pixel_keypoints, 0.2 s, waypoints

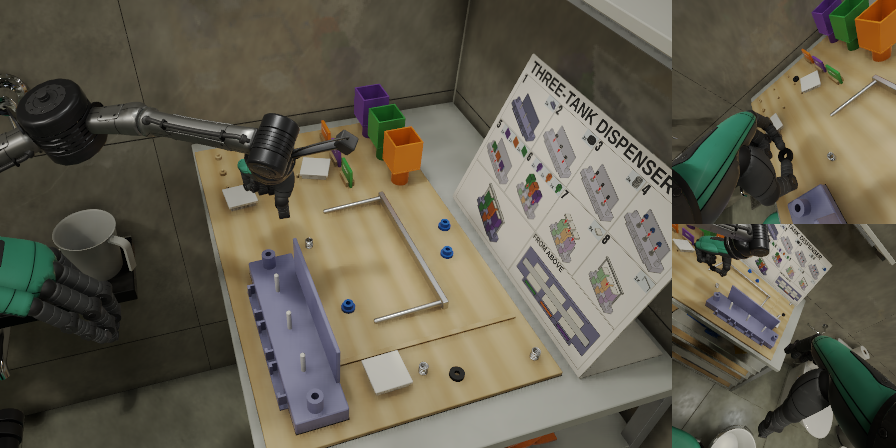R -278 97 554, 0 74 68, 96 -19 22, 96, tips 15 -12 123, 21 106 124, 4 106 125, -13 107 122, -28 104 102. L -91 -29 942, 0 73 69, 25 66 -70, 8, tips 18 -30 107, 19 -61 108, 6 -45 64, -10 -42 58, -22 -41 52. Base. Camera 729, 0 -73 -68

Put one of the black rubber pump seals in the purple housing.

R161515499146672500273630500t500500500i500500500r500500500 L440402439446503446443491441t500497498i500505499m500500500r500500500l501501501 B500500500
